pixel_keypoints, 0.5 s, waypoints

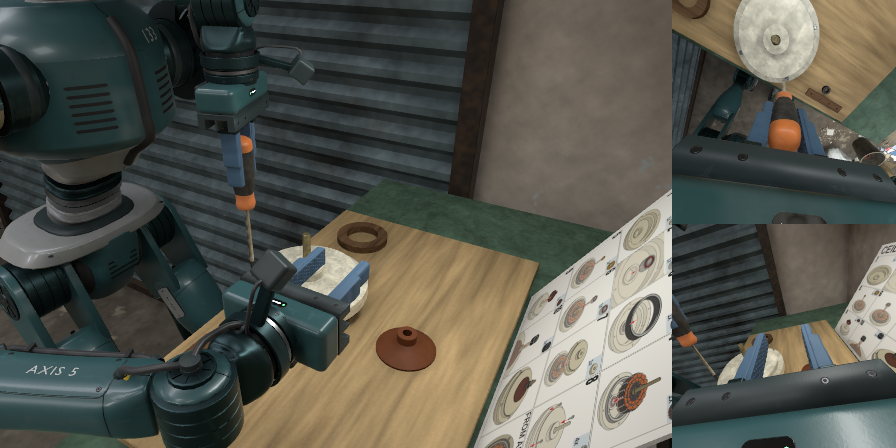R 2 46 522, 50 -42 75, 86 25 -44, 44. L -125 -69 644, 0 87 49, -24 47 -85, 29. Base. Camera 1318, 0 -87 -49

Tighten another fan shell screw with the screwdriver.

R434660500 L393308503406446525399438481
